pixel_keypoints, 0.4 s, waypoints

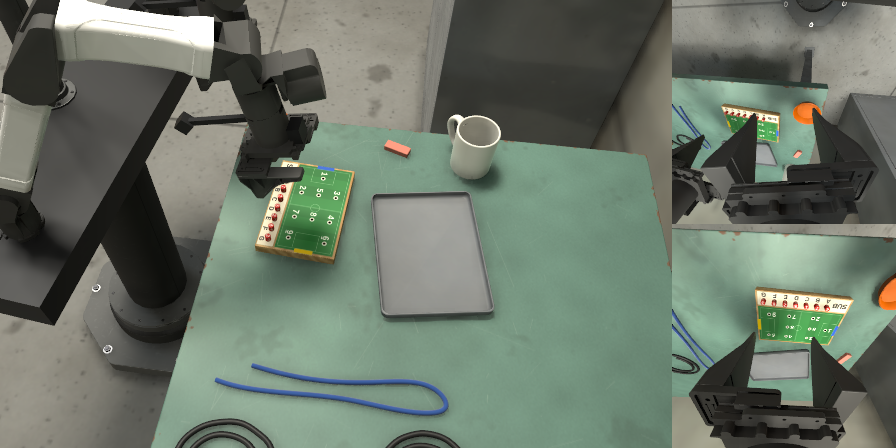R -115 -80 1006, 21 60 77, 19 -80 57, 75. L -228 -265 1097, 11 74 67, 4 -67 74, 75. Camera 1714, 1 -58 -81

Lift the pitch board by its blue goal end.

R477363587502466572512405569 L348229512374317497370342485
